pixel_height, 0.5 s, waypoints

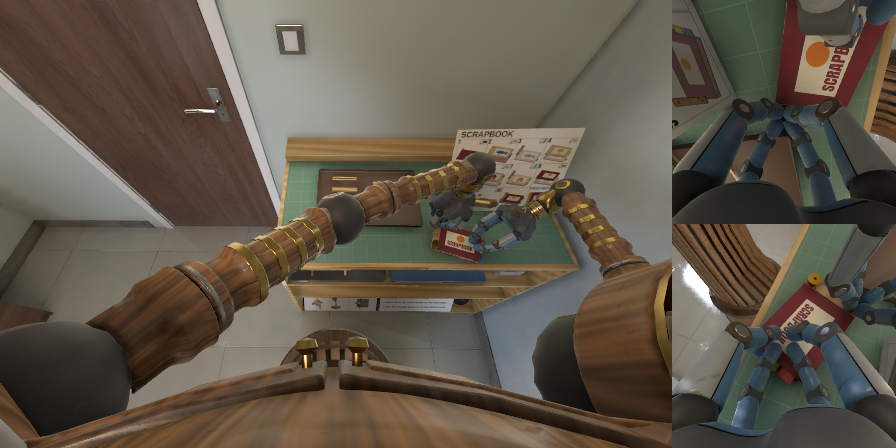R 481 806 386, -71 65 -28, 17 54 83, 17, tips 0 -18 179, 18 -1 179, 0 18 179, -18 0 179. L 373 804 468, 0 100 0, 56 0 -83, 7, tips 0 13 175, 14 1 177, 0 -14 176, -14 0 176. Base. Camera 849, 0 87 50, 100 0 0

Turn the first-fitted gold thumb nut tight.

R475243036500500500512i500500500m498512505r480509507 L440222042499610500493t500484489i469499478m500529479r530500478 B500500500
